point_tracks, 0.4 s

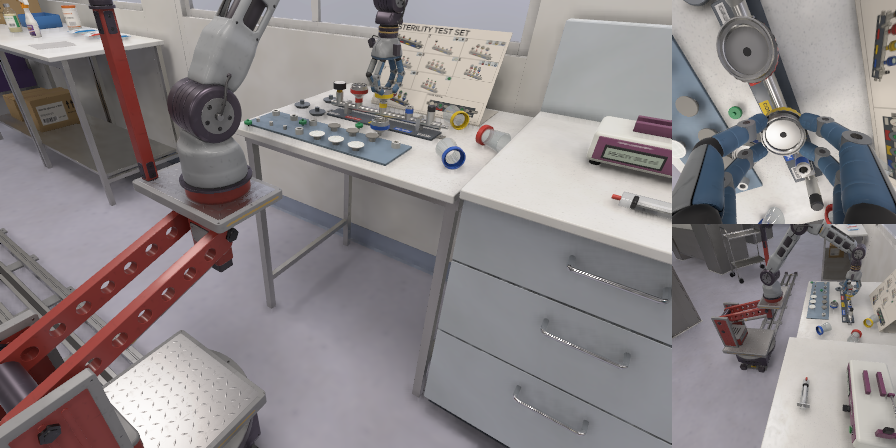R 154 -432 1273, 0 84 55, 83 -30 47, 34, tips 19 -25 146, 18 25 147, -18 25 146, -18 -27 147. Base. Camera 1316, 0 -83 -55
0: (386.4, 46.3, 1.207)
1: (376.9, 88.2, 1.260)
2: (390.1, 85.8, 1.285)
3: (0.019, -0.025, 0.146)
4: (0.018, 0.025, 0.147)
5: (-0.018, 0.025, 0.146)
6: (-0.018, -0.027, 0.147)
base: (0.000, 0.000, 0.000)

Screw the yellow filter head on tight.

0: (386.4, 46.3, 1.207)
1: (377.5, 86.4, 1.279)
2: (389.3, 87.8, 1.266)
3: (0.019, -0.012, 0.142)
4: (0.018, 0.004, 0.140)
5: (-0.018, 0.004, 0.140)
6: (-0.018, -0.006, 0.140)
